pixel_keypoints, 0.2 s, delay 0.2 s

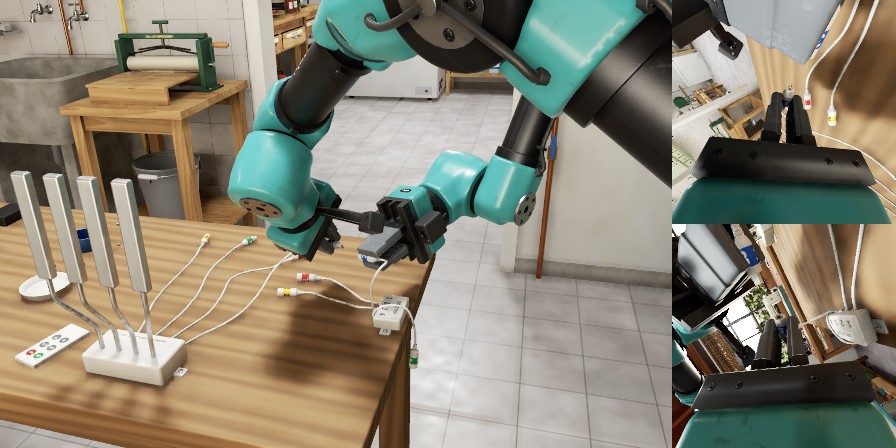R 53 41 816, -70 55 -46, 38 83 41, 11. L -18 21 862, 30 39 87, -44 87 -24, 10. Camera 1300, -4 -91 -41

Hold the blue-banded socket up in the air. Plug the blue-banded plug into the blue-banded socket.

R582473514528534507532552503 L456467499484530500490511498
